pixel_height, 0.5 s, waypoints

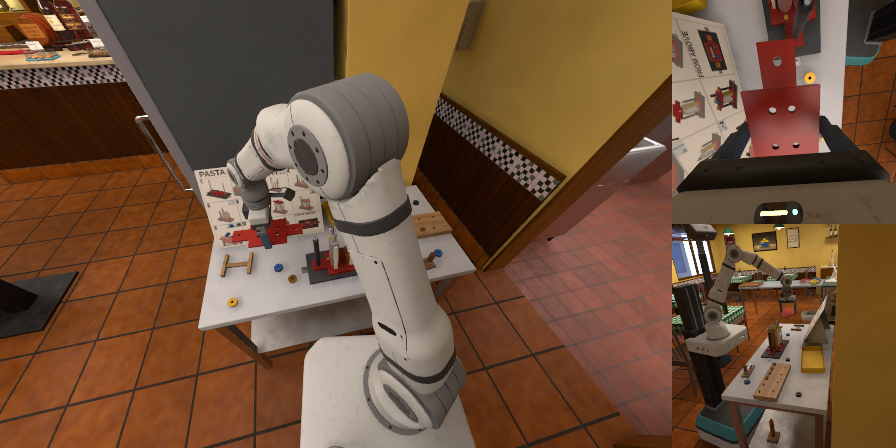R -207 530 440, 0 100 0, 16 0 -99, 95. Base. Camera 721, 0 75 66, 100 0 0

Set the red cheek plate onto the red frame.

R322218244500496500490 B500500500
